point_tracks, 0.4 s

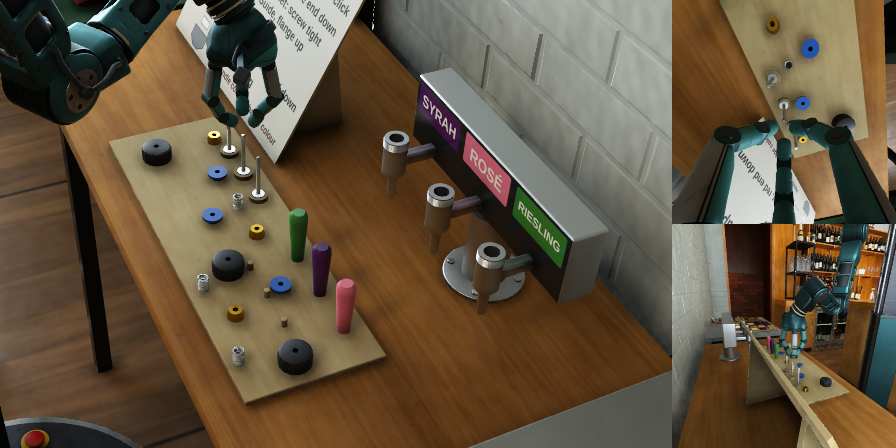R -128 -152 1520, -4 75 66, -90 -32 30, 16, tips 0 -17 153, 14 8 152, -14 8 152. Base. Camera 1010, 4 -75 -66
0: (240.5, 36.9, 1.441)
1: (253.2, 115.9, 1.514)
2: (230.2, 108.3, 1.525)
3: (0.000, -0.017, 0.153)
4: (0.014, 0.008, 0.152)
5: (-0.014, 0.008, 0.152)
base: (0.000, 0.000, 0.000)

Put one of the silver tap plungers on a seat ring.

0: (241.4, 55.7, 1.459)
1: (254.5, 133.0, 1.533)
2: (230.5, 124.9, 1.544)
4: (0.015, 0.009, 0.153)
5: (-0.015, 0.008, 0.153)
base: (0.000, 0.000, 0.001)
